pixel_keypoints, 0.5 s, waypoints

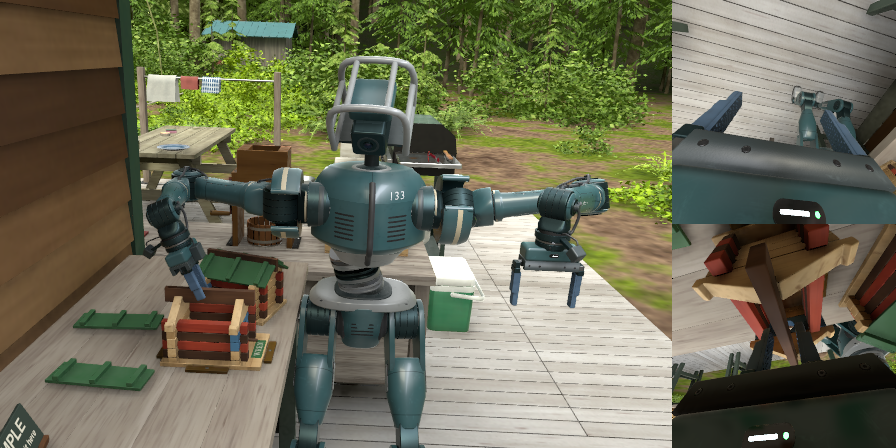R -322 162 1384, 37 89 25, 3 -28 96, 31. L 434 160 1212, -4 96 28, -100 -4 1, 110. Base. Camera 722, 4 -96 -29

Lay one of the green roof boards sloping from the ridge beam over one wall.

R337512487356585485361572491 L712531500 B500500500
